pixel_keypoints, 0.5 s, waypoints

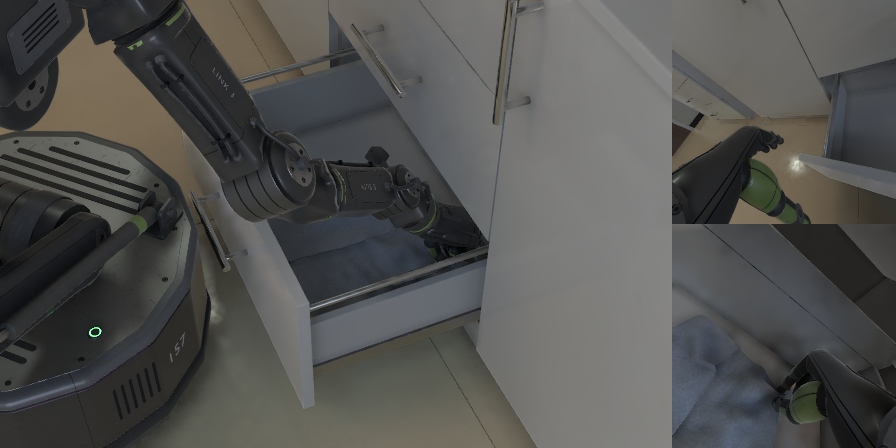R 171 52 1723, 1 68 73, 94 -26 23, 0, tips 15 37 125, 16 57 127, 6 43 74, -10 40 67, -21 39 60. L -281 -293 1680, 2 68 73, -41 68 -62, 96, tips 15 12 123, 21 -106 124, 4 -106 125, -13 -107 122, -28 -104 102. Camera 1420, -2 -68 -73

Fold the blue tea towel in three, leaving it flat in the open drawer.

R612471501601554500613549500t501513497i502484496m501500499r500500498l500500498 L301122500293241500332176500
